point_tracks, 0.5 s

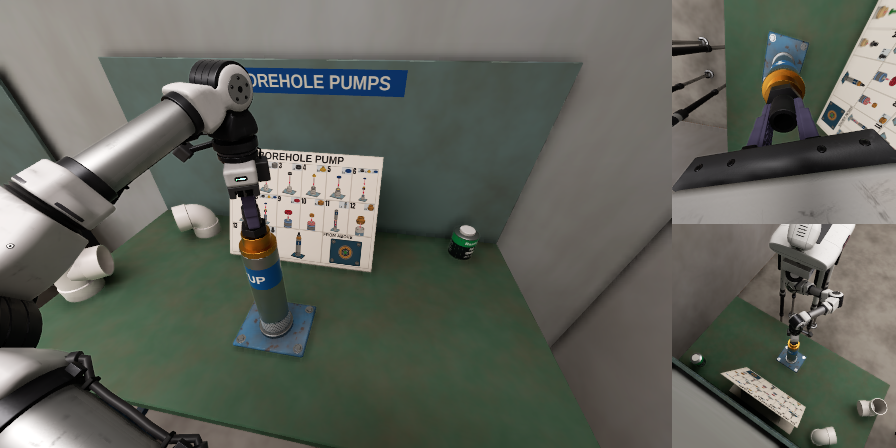R -161 -14 495, 0 81 59, -29 -56 77, 29. Base. Head 5 36. Camera 647, 0 -81 -59
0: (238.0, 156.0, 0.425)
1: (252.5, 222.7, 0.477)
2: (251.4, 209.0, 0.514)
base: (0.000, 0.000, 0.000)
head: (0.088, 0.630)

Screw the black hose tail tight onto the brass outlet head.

0: (237.3, 156.1, 0.425)
1: (242.3, 219.7, 0.485)
2: (260.4, 211.5, 0.507)
